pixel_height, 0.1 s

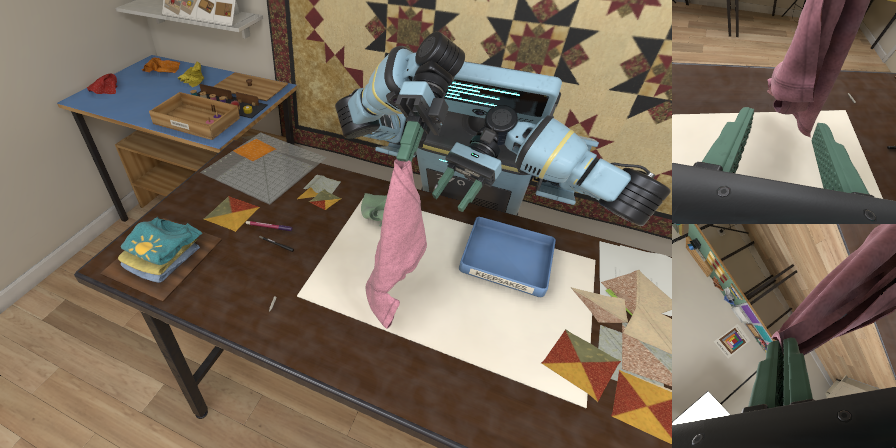R 122 453 676, -35 58 -74, 50 78 37, 3. L 246 619 754, -58 51 -63, -74 -2 67, 55. Base. Camera 900, -1 68 74, 100 1 0

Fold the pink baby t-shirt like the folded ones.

R406156447495515492503 L449199280500496500500
